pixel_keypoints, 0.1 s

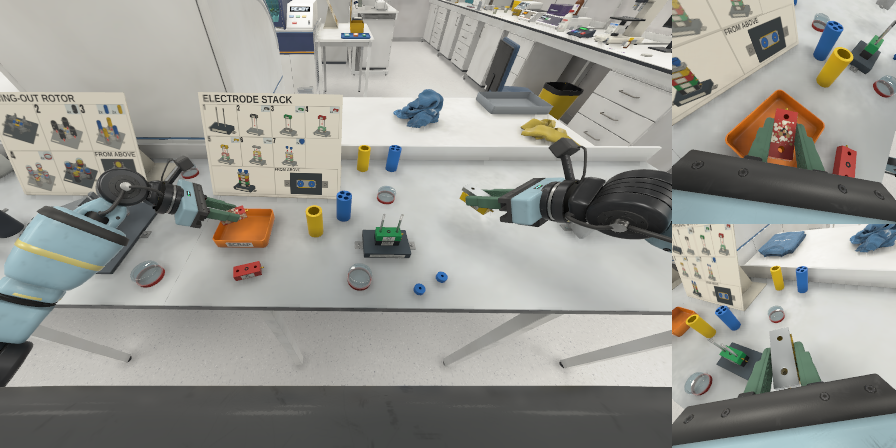R 308 -57 485, -42 -15 90, 86 -39 34, 29. L -267 -29 576, 64 18 74, 49 65 -58, 29. Base. Head 0 49. Camera 500, 0 -66 -75

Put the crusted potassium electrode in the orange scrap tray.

R710464499638461510643456489 L356478562406497569405489539 B500500500
